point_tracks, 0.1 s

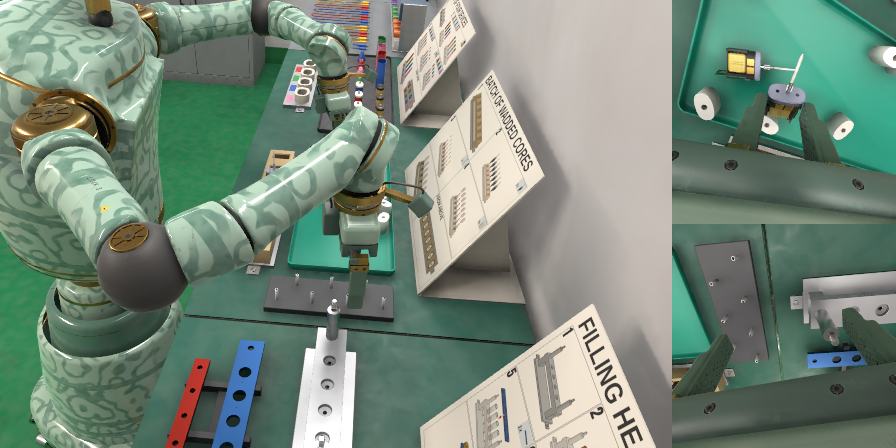R 22 68 793, -5 80 60, 8 60 -79, 110. L 9 -185 1219, 10 83 54, 16 53 -83, 34. Base. Camera 678, 5 -80 -60
0: (356.3, 202.2, 0.720)
1: (345.6, 241.6, 0.844)
2: (354.7, 302.0, 0.741)
10: (333.6, 88.2, 1.154)
11: (341.2, 145.0, 1.197)
12: (337.2, 135.4, 1.242)
base: (0.000, 0.000, 0.000)

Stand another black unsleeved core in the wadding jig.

0: (356.2, 201.8, 0.721)
1: (345.5, 241.3, 0.844)
2: (354.6, 301.6, 0.741)
10: (320.9, 87.2, 1.155)
11: (330.8, 143.5, 1.197)
12: (332.4, 134.7, 1.237)
